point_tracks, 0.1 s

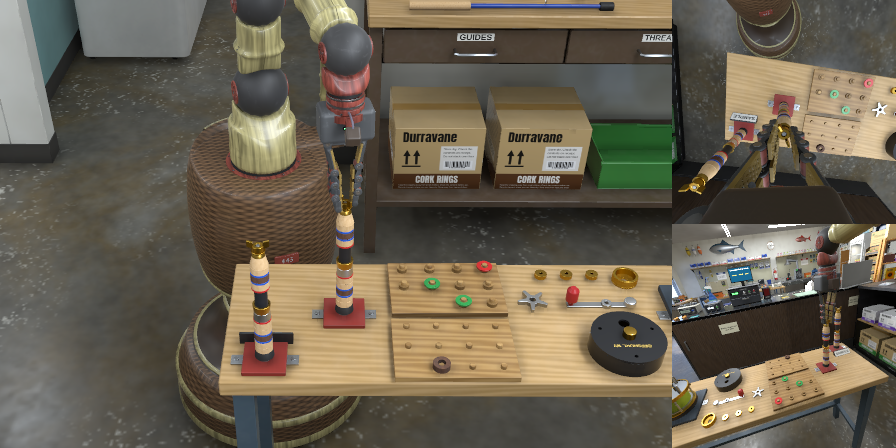R 16 -50 1551, 0 81 58, 98 -11 15, 17. Base. Camera 1153, 0 -81 -59
0: (344.4, 135.2, 1.481)
1: (333.9, 195.8, 1.548)
2: (354.5, 193.6, 1.554)
base: (0.000, 0.000, 0.000)

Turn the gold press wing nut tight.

0: (344.7, 135.0, 1.481)
1: (336.1, 194.4, 1.551)
2: (352.5, 194.4, 1.551)
